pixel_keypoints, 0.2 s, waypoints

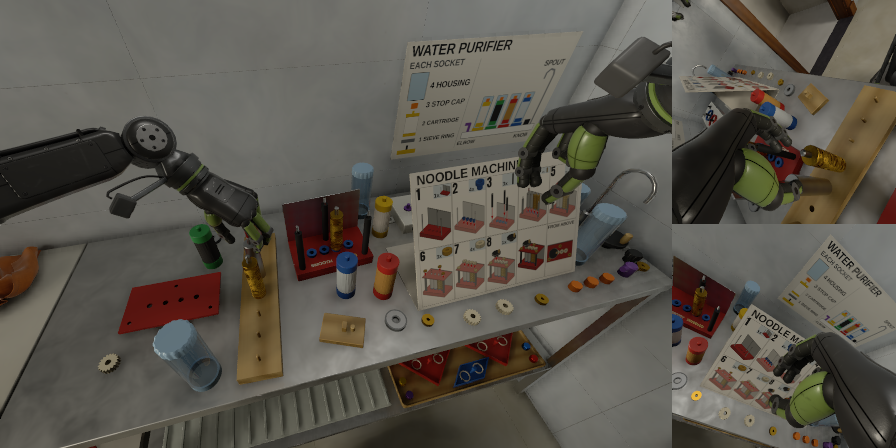R 270 -50 381, 0 72 69, -15 -68 72, 22, tips 14 29 124, 24 66 126, 6 65 125, -10 41 66, -21 39 59. L -175 33 552, 3 64 77, -97 -17 18, 43, tips 14 -18 124, 24 -76 125, 6 -76 125, -10 -40 66, -22 -39 60. Base. Head 2 43. Camera 1402, 0 -72 -69

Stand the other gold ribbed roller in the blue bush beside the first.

R758301500714459496691428504t500500500r500500499l501500499 L390480511394537510427547508t500500500i500500500m500500500r500500500l500500500 B500500500
